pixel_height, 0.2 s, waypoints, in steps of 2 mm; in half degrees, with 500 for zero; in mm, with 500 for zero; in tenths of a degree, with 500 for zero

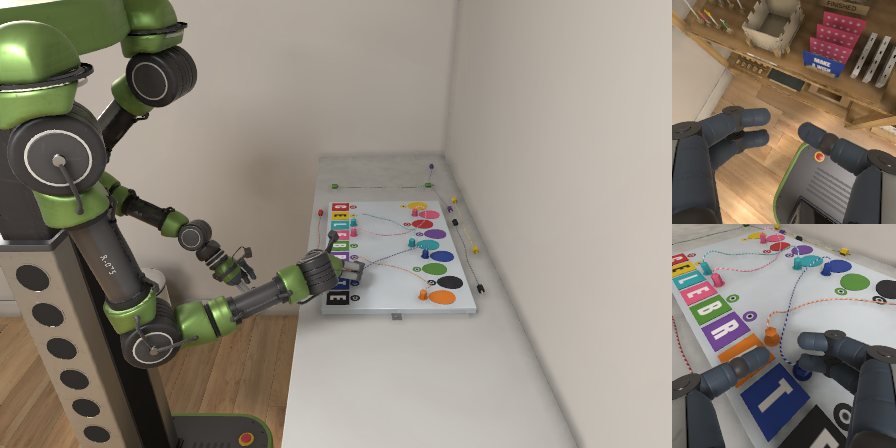R 20 710 1027, 57 49 65, 77 -7 -63, 25, tips 0 -22 129, 12 21 130, -12 21 130. L -259 846 1133, 47 78 41, 38 25 -89, 25, tips 0 22 129, 12 -20 130, -12 -21 130. Base. Camera 1629, -1 50 87, 100 3 0

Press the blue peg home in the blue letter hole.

R351270452500500500501t500500500i500500500m500500501 L253285391500500500501t500500500m500500500 B500500500
